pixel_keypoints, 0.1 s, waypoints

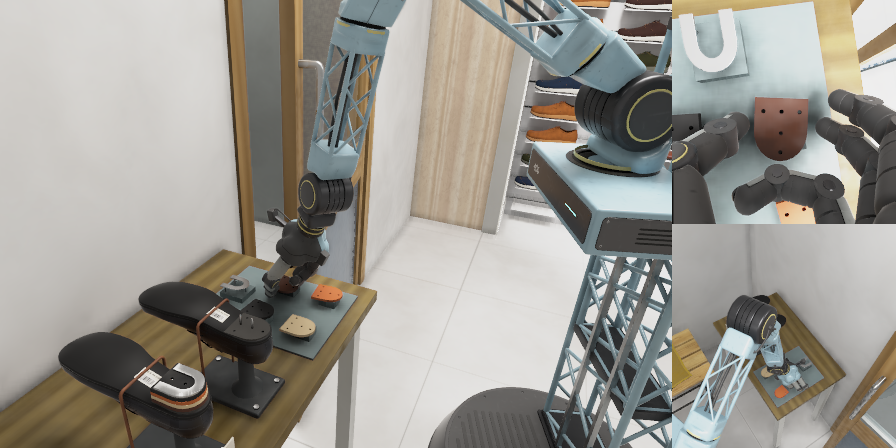R -115 127 1107, -34 68 65, 59 -38 71, 67, tips 0 -47 176, 30 51 178, 0 43 178, -30 -25 119. Camera 648, 3 -89 -45

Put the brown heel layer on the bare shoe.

R466533502437596501462570501t500500500i500500500m500500500r500500500
